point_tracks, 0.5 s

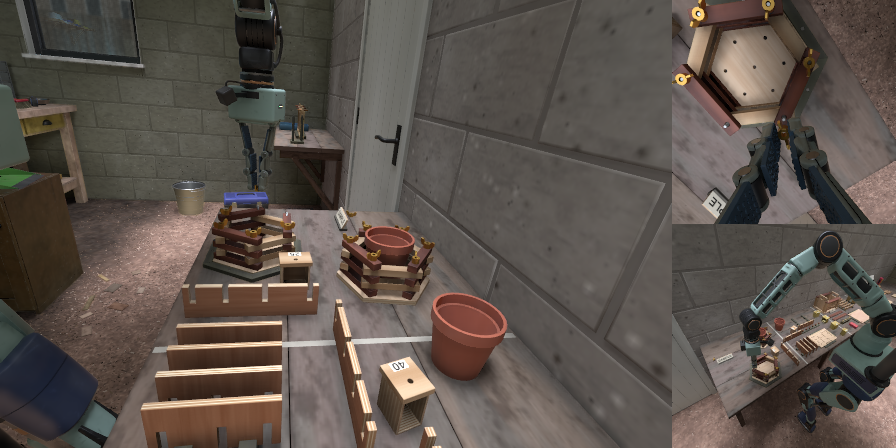R -166 -93 700, -8 92 38, -97 -16 18, 11. Base. Camera 334, 8 -92 -38
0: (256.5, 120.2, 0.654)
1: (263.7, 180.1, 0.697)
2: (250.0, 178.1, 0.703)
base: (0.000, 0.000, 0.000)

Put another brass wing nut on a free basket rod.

0: (256.5, 132.8, 0.663)
1: (262.8, 191.0, 0.707)
2: (251.0, 189.2, 0.711)
